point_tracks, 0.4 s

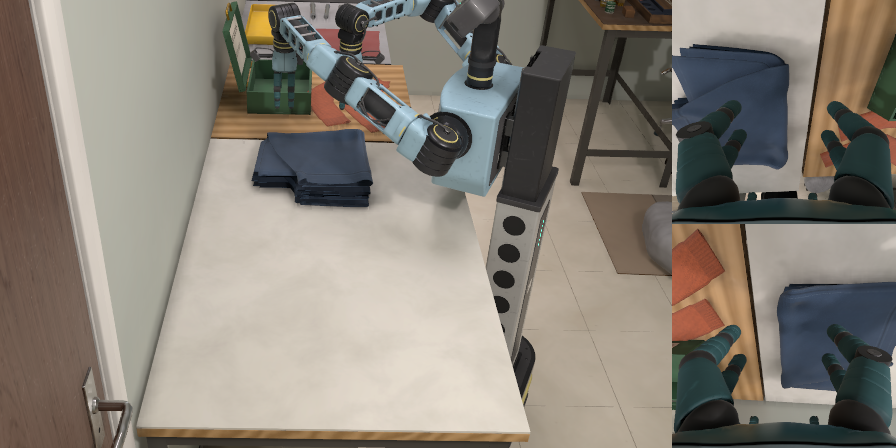R 34 -354 2158, -4 79 61, 2 61 -79, 90, tips 19 -53 131, 19 53 131, -19 53 131, -19 -53 131. L -141 -357 2152, -4 80 60, -2 -61 80, 89, tips 18 53 131, 19 -53 132, -19 -52 132, -19 53 131. Base. Camera 1914, 3 -83 -56
0: (349.4, 54.2, 2.085)
1: (346.7, 85.1, 2.201)
2: (348.0, 104.2, 2.114)
3: (0.019, -0.053, 0.131)
4: (0.019, 0.053, 0.131)
5: (-0.019, 0.053, 0.131)
6: (-0.019, -0.053, 0.131)
10: (283.7, 52.4, 2.080)
11: (284.5, 83.7, 2.196)
12: (283.2, 102.5, 2.109)
13: (0.018, 0.053, 0.131)
14: (0.019, -0.053, 0.132)
15: (-0.019, -0.052, 0.132)
16: (-0.019, 0.053, 0.131)
base: (0.000, 0.000, 0.000)

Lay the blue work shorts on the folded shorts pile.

0: (362.5, 49.1, 2.078)
1: (359.8, 80.3, 2.197)
2: (360.3, 100.1, 2.103)
3: (0.019, -0.057, 0.131)
4: (0.019, 0.058, 0.131)
5: (-0.019, 0.058, 0.131)
6: (-0.019, -0.058, 0.131)
10: (295.0, 54.8, 2.031)
11: (296.1, 86.3, 2.150)
12: (293.6, 106.9, 2.055)
13: (0.018, 0.057, 0.131)
14: (0.019, -0.057, 0.132)
15: (-0.019, -0.057, 0.132)
16: (-0.019, 0.057, 0.131)
